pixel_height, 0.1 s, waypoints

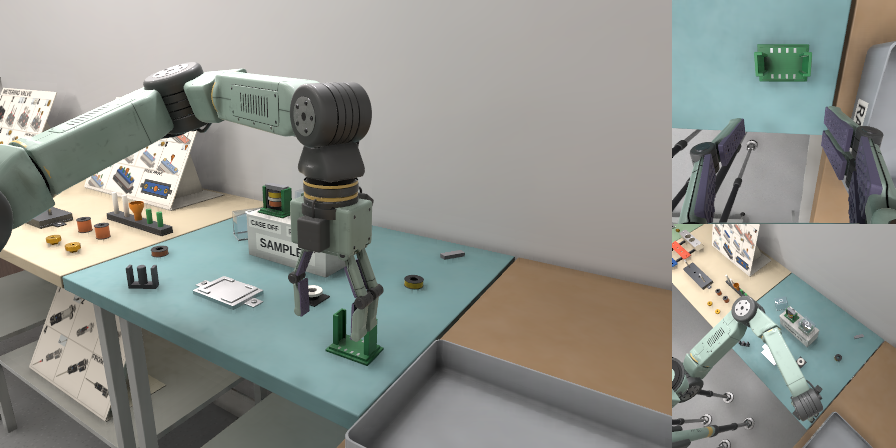R -6 310 563, 0 100 0, 84 0 -54, 80. Base. Camera 397, 0 32 95, 100 0 0

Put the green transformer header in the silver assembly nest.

R338300095499502499500
